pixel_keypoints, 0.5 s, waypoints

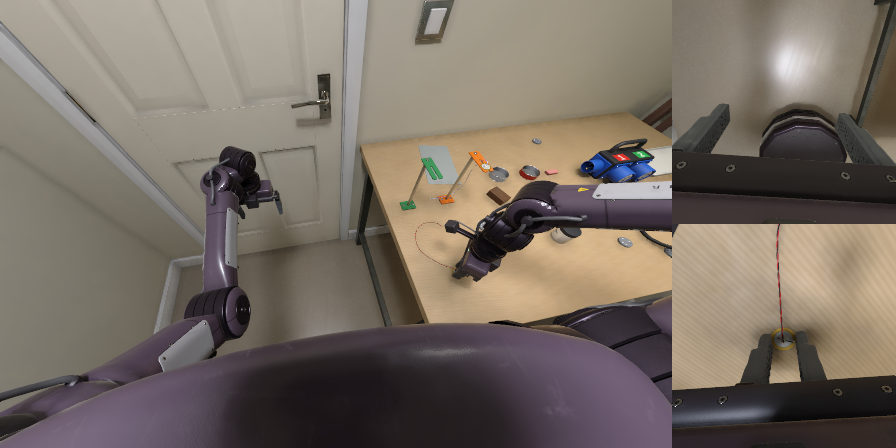R 343 128 623, 0 55 84, 54 -70 46, 24. L -242 -38 728, 0 55 84, 99 -13 9, 110. Base. Camera 610, 0 -55 -84

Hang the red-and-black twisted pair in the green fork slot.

R645538502620572510622563493 L413443500445477500405485501 B500500500
